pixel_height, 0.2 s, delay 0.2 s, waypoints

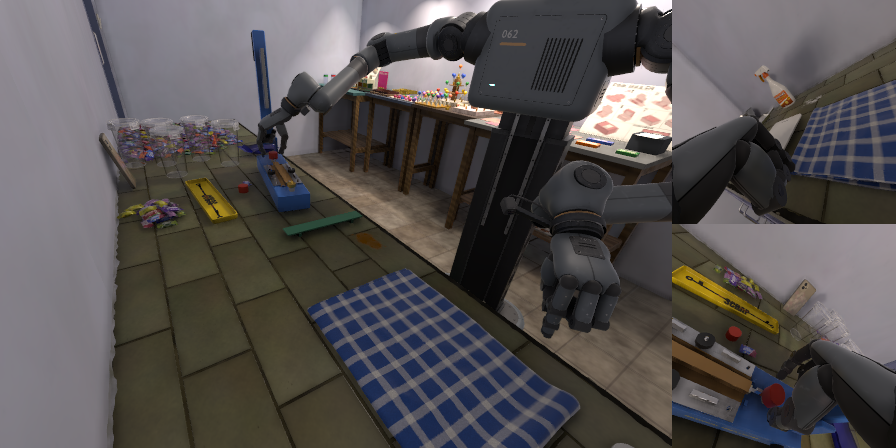R -198 302 997, -4 99 11, -99 -2 -17, 25, tips 16 18 124, 26 74 125, 6 44 75, -13 40 67. L 317 324 293, -10 94 -32, 31 34 89, 0, tips 24 -44 81, 24 -47 124, 6 -44 75, -13 -41 67. Base. Camera 395, 2 50 87, 100 -4 0

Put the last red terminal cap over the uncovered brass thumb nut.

R270144111500500500501t500500500i499500500m500500500r500500499 L553327071500500500500t500500500i500501500m500500501r500500500
